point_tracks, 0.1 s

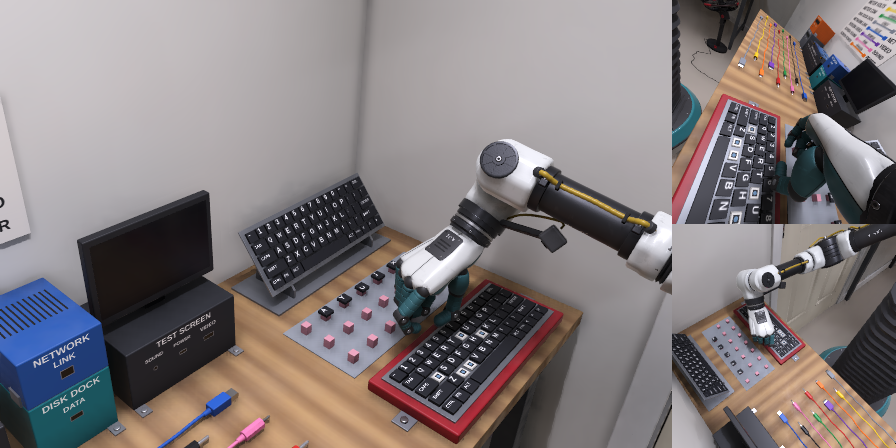R 118 141 815, -11 88 46, -85 15 -50, 13, tips 17 27 107, 17 67 108, 6 44 74, -9 40 66, -22 39 60. Base. Camera 1360, 5 -87 -49
0: (441.6, 251.1, 0.760)
1: (433.7, 326.3, 0.823)
2: (414.4, 332.1, 0.806)
3: (0.017, 0.027, 0.107)
4: (0.017, 0.067, 0.108)
5: (0.006, 0.044, 0.074)
6: (-0.009, 0.040, 0.066)
7: (-0.022, 0.039, 0.060)
base: (0.000, 0.000, 0.000)

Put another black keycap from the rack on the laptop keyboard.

0: (424.6, 247.0, 0.767)
1: (419.4, 322.2, 0.830)
2: (398.0, 325.6, 0.818)
3: (0.018, 0.027, 0.107)
4: (0.017, 0.066, 0.108)
6: (-0.009, 0.041, 0.065)
